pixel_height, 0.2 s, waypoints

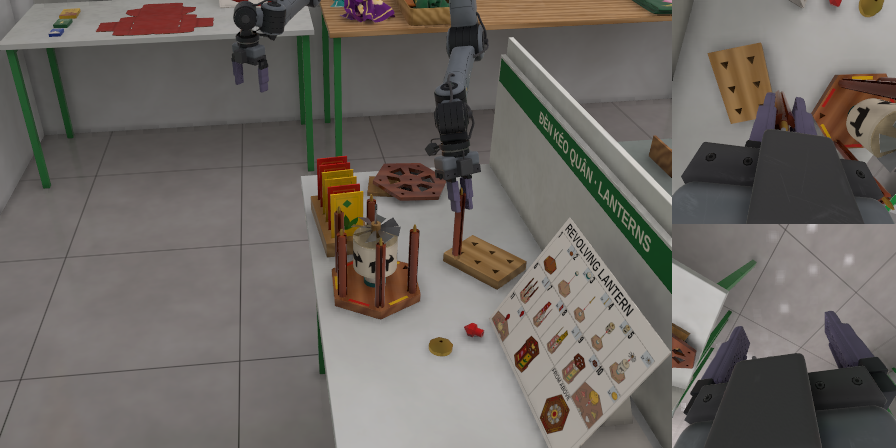R -272 812 2082, 0 100 0, -78 0 63, 94. L 282 878 1456, 14 94 -32, -93 1 -38, 22. Base. Camera 1080, -1 54 84, 100 2 0

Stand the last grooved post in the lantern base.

R250083268 L440206200500515501494
